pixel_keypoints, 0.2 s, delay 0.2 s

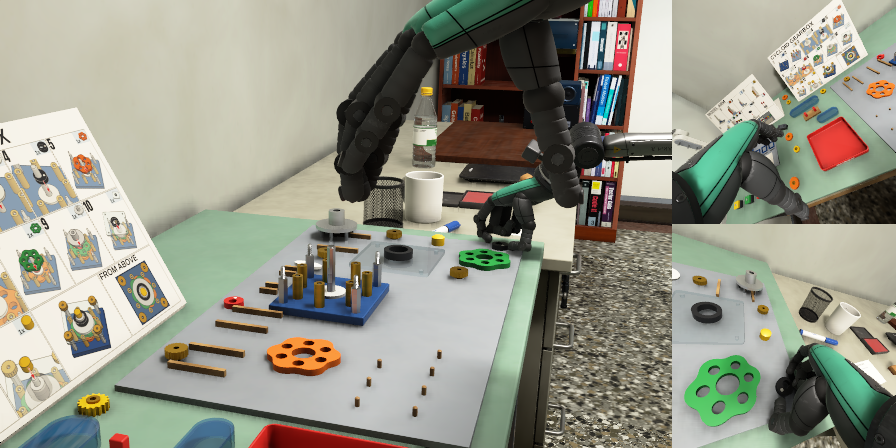R 273 42 1286, -20 97 13, -60 -23 76, 23, tips 16 21 106, 17 73 107, 6 43 74, -10 40 66, -21 39 60. L 73 -25 445, -1 96 28, 98 7 -21, 96, tips 15 12 123, 21 -106 124, 4 -106 125, -13 -107 122, -28 -104 102. Base. Camera 408, 1 -96 -28

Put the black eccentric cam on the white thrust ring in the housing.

R677431500669540502653532498t501505500i501495501m500500500r500500500l500500500 L636124500 B500500500
